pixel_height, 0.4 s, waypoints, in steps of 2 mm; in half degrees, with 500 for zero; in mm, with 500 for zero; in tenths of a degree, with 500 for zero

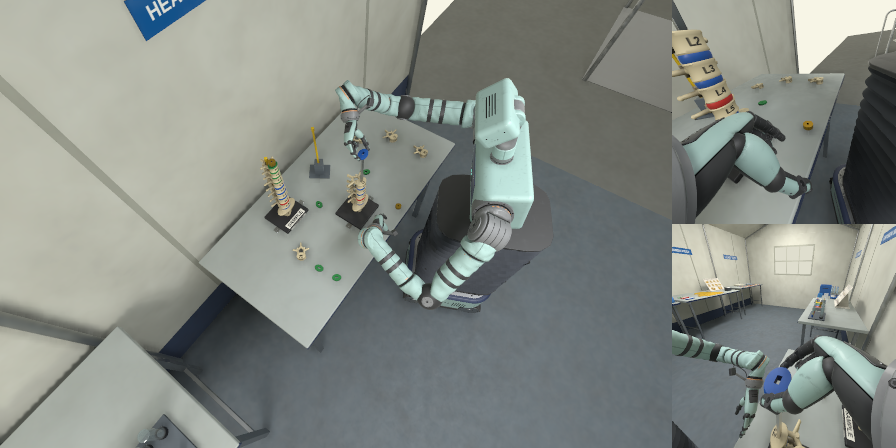R 57 942 765, 55 72 -43, -59 -2 -81, 27, tips 13 12 104, 12 65 105, 6 38 53. L 167 1262 648, 55 82 15, 24 1 -97, 41, tips 13 -3 104, 13 -76 106, 5 -36 62. Base. Camera 2056, -3 89 46, 100 4 0

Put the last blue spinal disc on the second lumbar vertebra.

R361154552500500500485t501509499i502492499m500500500 L387224397500500500499t501499500i500500500m500500500
